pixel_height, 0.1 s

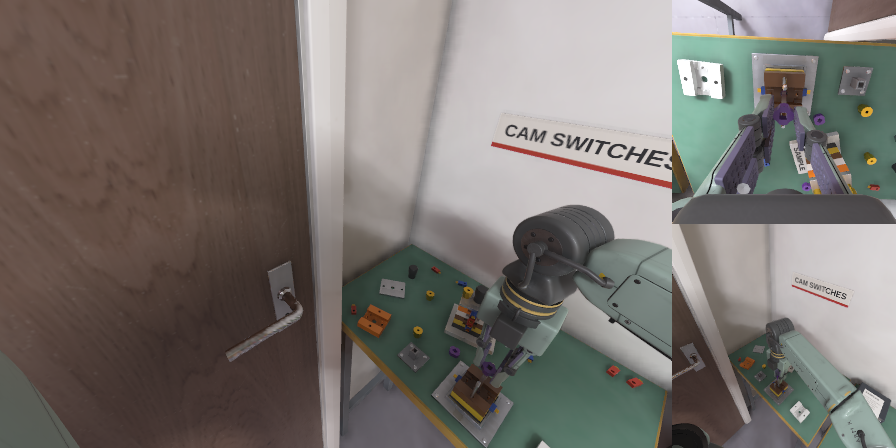R 250 427 245, 0 100 0, -67 0 75, 20. Base. Camera 549, 0 55 84, 100 0 0

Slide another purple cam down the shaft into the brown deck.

R490363119500500500495 B500500500
